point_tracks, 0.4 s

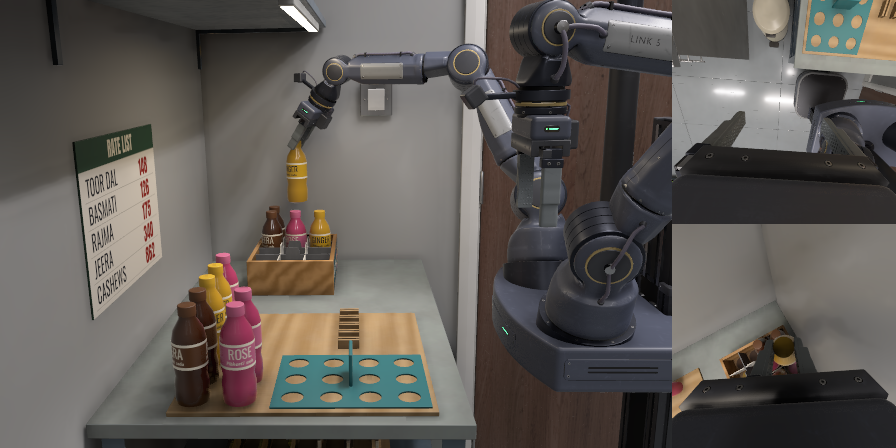R -103 -209 1674, -49 75 44, 45 -21 87, 27. L 261 -22 843, 2 97 23, 5 -23 97, 110. Base. Camera 510, -2 -97 -23
0: (317.6, 104.2, 1.621)
1: (290.7, 143.5, 1.653)
2: (300.0, 141.6, 1.694)
10: (539.2, 113.5, 0.815)
11: (522.8, 197.0, 0.906)
12: (548.3, 217.1, 0.779)
base: (0.000, 0.000, 0.000)

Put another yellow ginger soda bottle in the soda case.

0: (317.5, 113.0, 1.625)
1: (291.6, 151.7, 1.662)
2: (298.9, 150.1, 1.695)
10: (539.2, 113.6, 0.815)
11: (522.6, 197.0, 0.906)
12: (548.1, 217.2, 0.779)
